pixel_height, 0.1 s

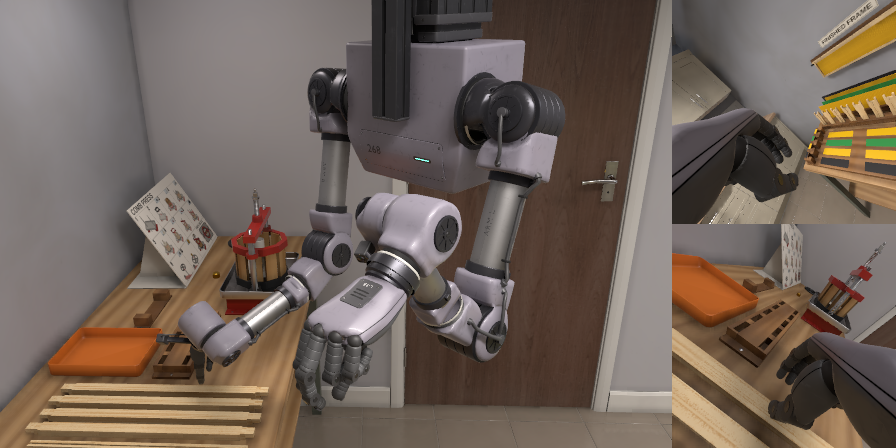R -327 767 1080, -12 99 2, -4 -3 100, 31, tips 15 24 124, 22 70 126, 5 70 125, -11 40 66, -27 38 60. L -22 405 528, -18 95 -24, 72 30 62, 22, tips 15 -28 124, 22 -66 126, 5 -65 125, -11 -40 66, -27 -37 60. Base. Camera 815, -1 36 93, 100 3 0

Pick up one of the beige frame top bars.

R198376045498510489499t500500500i500501500m500500500r500500499l500500500 L326390410500500500499t500500500i500499500m500500500r500500500l500500500 B500500500
